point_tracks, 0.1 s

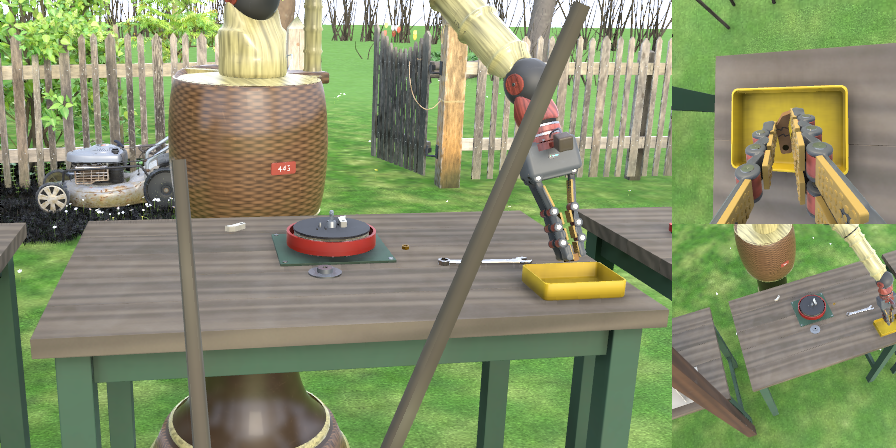R 383 37 1329, 24 97 -4, -96 23 -15, 14. Base. Camera 455, 2 -96 -27
0: (551.1, 174.7, 1.333)
1: (578.7, 243.4, 1.331)
2: (559.6, 248.3, 1.326)
base: (0.000, 0.000, 0.000)

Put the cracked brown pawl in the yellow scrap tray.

0: (551.3, 176.6, 1.334)
1: (576.9, 245.8, 1.332)
2: (561.6, 249.6, 1.328)
